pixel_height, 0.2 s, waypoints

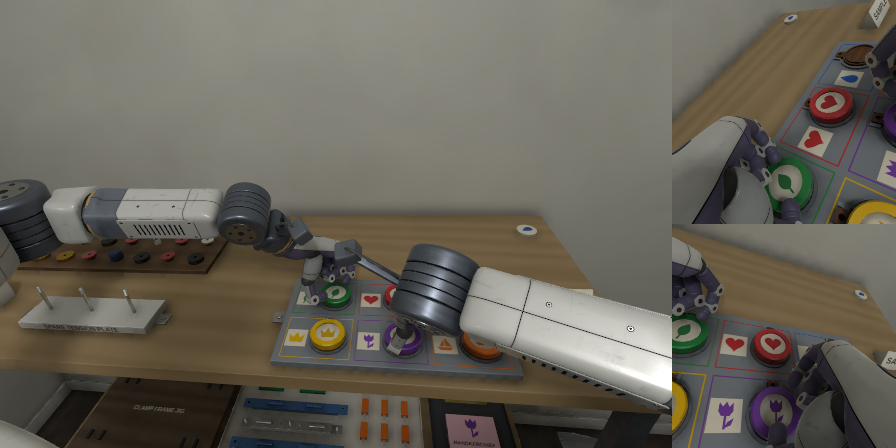R 73 419 388, -23 96 13, 50 0 87, 22, tips 17 21 106, 17 72 107, 6 43 74, -10 40 65, -21 39 59. L -31 432 492, 18 97 -19, -71 0 -70, 24, tips 17 -20 107, 16 -75 108, 6 -43 74, -10 -40 66, -21 -39 60. Base. Camera 458, -4 51 86, 100 7 0

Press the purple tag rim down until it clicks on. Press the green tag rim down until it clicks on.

R402329040501499500501t500500500i500500500m500500500r500500500l500500500 L334287039500500499503t498502501i499498501m500500500r500500499l500500500 B500500501
